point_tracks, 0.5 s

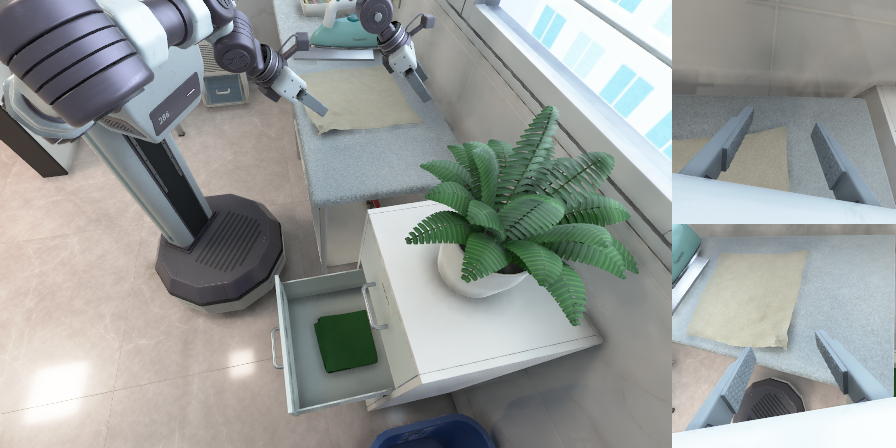R -56 -283 713, 51 10 85, 60 68 -43, 79. L 228 -351 798, 65 45 61, -5 83 -56, 76. Camera 962, 2 -56 -83
0: (275.4, 73.3, 0.610)
1: (299.0, 89.3, 0.734)
2: (323.3, 111.1, 0.691)
10: (399.0, 49.8, 0.725)
11: (425.7, 98.0, 0.771)
12: (421.7, 76.0, 0.825)

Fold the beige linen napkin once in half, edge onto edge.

0: (292.3, 86.0, 0.688)
1: (311.4, 98.3, 0.811)
2: (333.6, 117.8, 0.769)
10: (396.8, 62.5, 0.750)
11: (422.4, 108.6, 0.797)
12: (419.1, 86.7, 0.850)
